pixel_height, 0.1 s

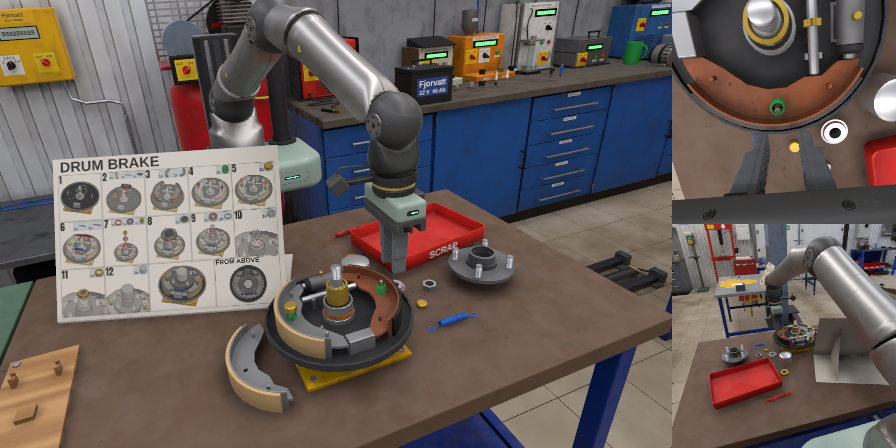R 71 365 596, 0 100 0, -37 0 93, 26. Camera 487, -3 44 90, 100 6 0

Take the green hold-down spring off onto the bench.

R381266116500500500500
